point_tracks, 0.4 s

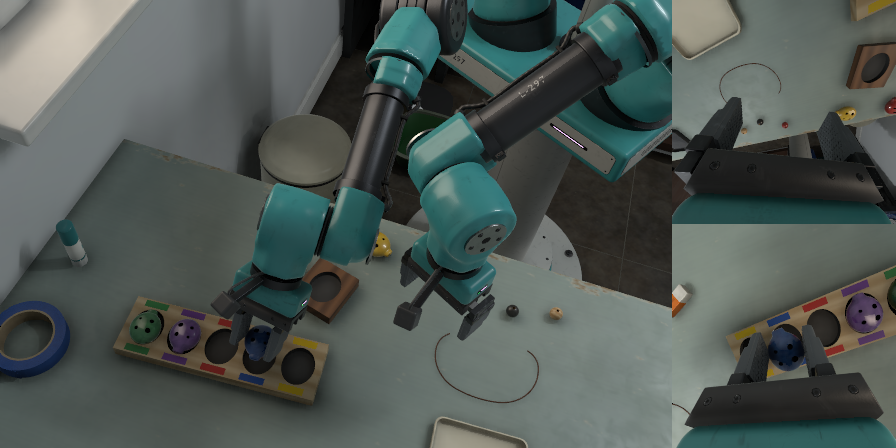R -109 161 980, -28 88 39, -89 -39 24, 43. L 139 99 932, -4 59 81, -66 -62 42, 94. Camera 963, 4 -59 -81
0: (277.7, 265.3, 0.933)
1: (275.8, 349.0, 0.973)
2: (236.6, 329.3, 0.988)
10: (456.7, 246.9, 0.835)
11: (409.7, 270.1, 0.956)
12: (472.4, 327.7, 0.908)

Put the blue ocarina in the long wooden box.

0: (276.2, 274.6, 0.948)
1: (272.7, 355.5, 0.989)
2: (238.7, 339.0, 1.001)
